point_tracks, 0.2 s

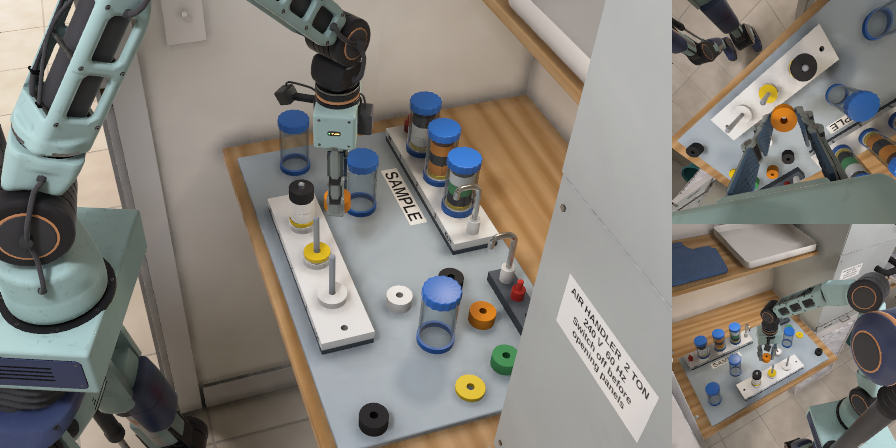R 3 -48 1264, 0 73 68, 11 -68 73, 41. Base. Camera 989, 1 -73 -68
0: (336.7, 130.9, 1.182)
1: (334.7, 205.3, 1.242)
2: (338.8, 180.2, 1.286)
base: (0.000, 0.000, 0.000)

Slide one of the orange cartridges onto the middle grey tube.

0: (320.1, 129.5, 1.156)
1: (319.0, 204.8, 1.217)
2: (322.1, 180.6, 1.259)
